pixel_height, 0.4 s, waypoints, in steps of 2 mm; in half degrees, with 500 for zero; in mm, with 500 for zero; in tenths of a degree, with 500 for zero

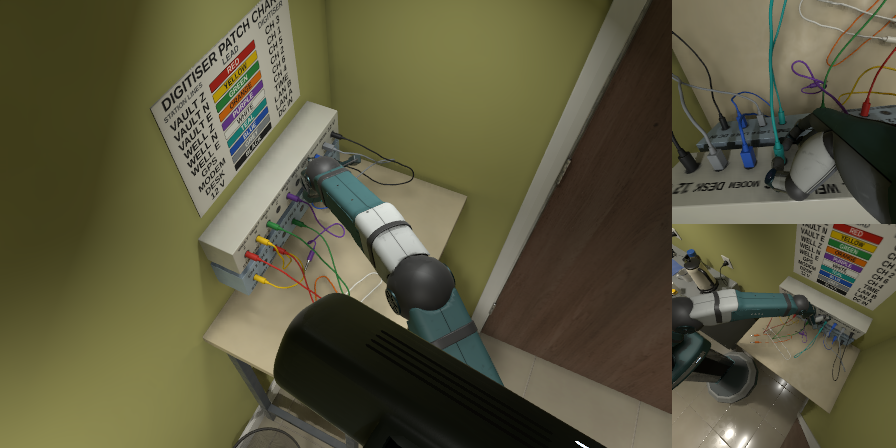R -106 918 799, -26 28 92, -10 94 -32, 7, tips 21 30 107, 19 60 108, 6 45 63. Base. Camera 2004, -3 82 57, 100 4 0

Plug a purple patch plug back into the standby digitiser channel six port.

R330186545500503500504t497497500i498506500m500499511 B500500500
